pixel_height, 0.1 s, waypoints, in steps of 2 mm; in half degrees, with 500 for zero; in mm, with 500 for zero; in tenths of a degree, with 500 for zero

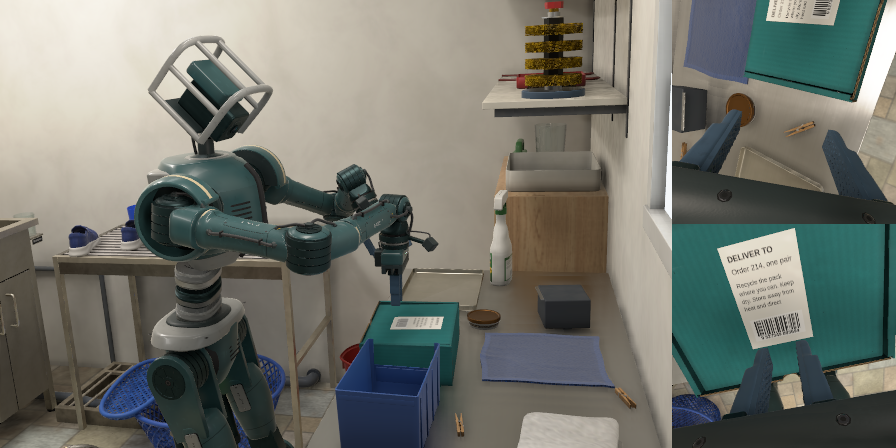R 105 569 1591, -1 100 -1, -22 -1 -98, 24. L 112 509 1771, 45 84 -31, -83 52 19, 77. Base. Camera 1598, -1 24 97, 100 6 0

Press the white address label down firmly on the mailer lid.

R397311496500499500498 L392249545500500500500 B500500500
